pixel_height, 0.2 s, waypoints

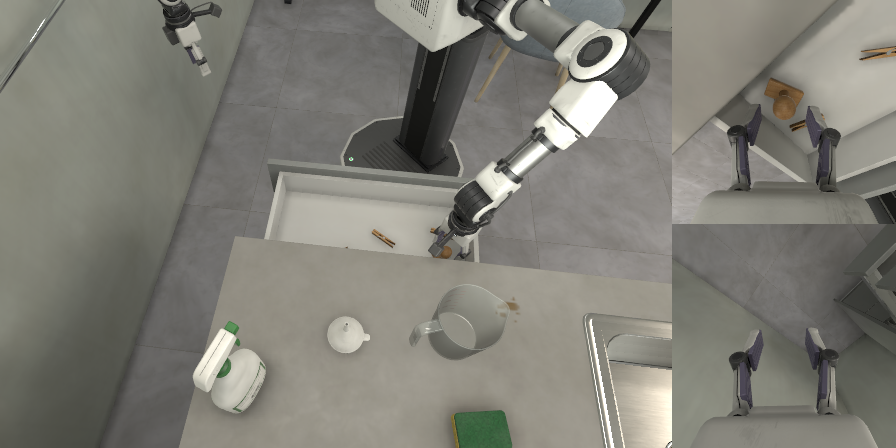R -370 782 927, 8 100 0, 57 -4 -82, 54. L 281 929 443, -2 100 -1, -66 0 75, 56. Camera 1159, 0 88 48, 100 0 0

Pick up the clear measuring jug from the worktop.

R206069375500510485499 L453237284502492502484
